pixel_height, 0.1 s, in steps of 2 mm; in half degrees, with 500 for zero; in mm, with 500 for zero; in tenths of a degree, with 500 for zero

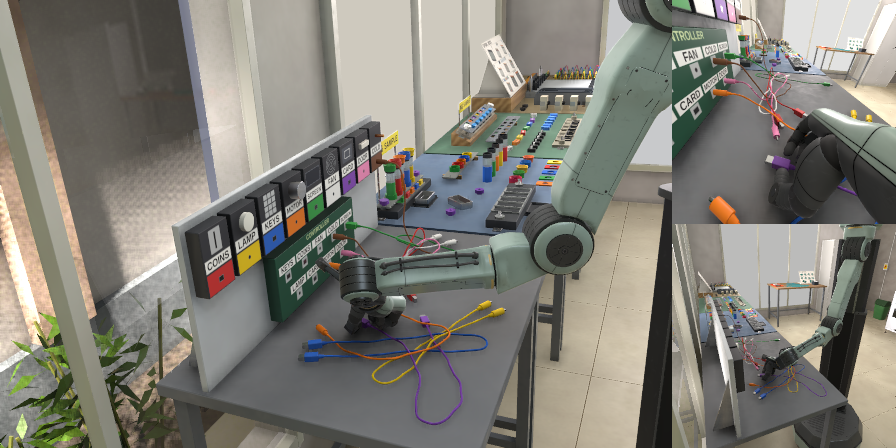R 5 695 1176, -33 88 35, 73 0 68, 12, tips 23 34 129, 24 78 131, 8 53 89, -13 48 80. Base. Camera 1550, -3 36 93, 100 8 0

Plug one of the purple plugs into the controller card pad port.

R364326424500500500501t500499500i500500500m500500500r500500500 B500500500
